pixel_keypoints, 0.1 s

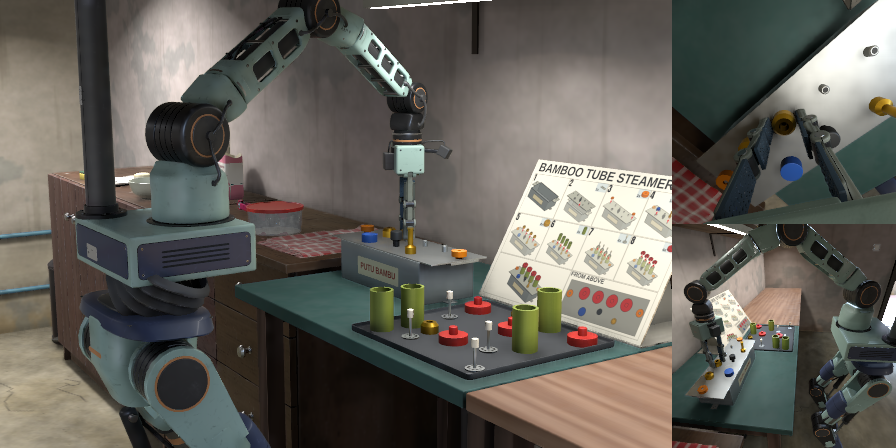R 155 7 2153, 1 98 17, 8 17 -98, 36. Base. Camera 1283, -1 -98 -17

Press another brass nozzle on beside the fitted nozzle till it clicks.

R570422500568499502572507498 B500500500
